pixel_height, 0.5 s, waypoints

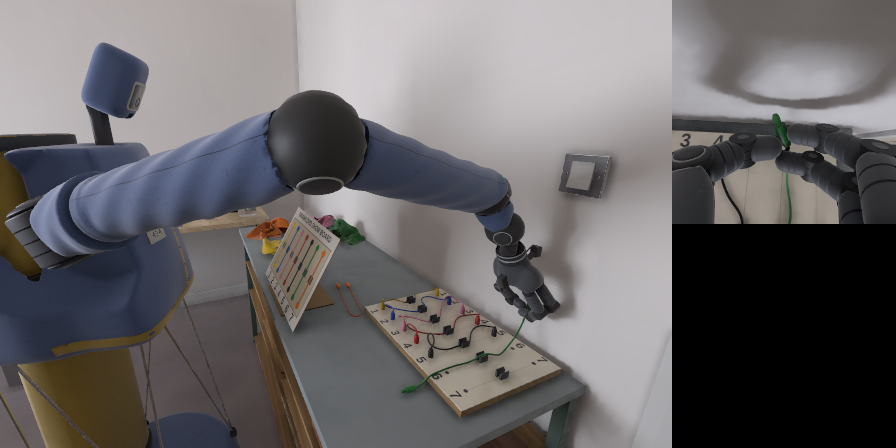R 472 444 692, 43 88 18, 38 0 -93, 0, tips 0 -14 159, 15 12 160, -15 2 159. Base. Camera 566, 0 29 96, 100 1 0

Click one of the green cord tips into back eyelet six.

R522302134500500500501t500501499i500497499m500501500 B500500500
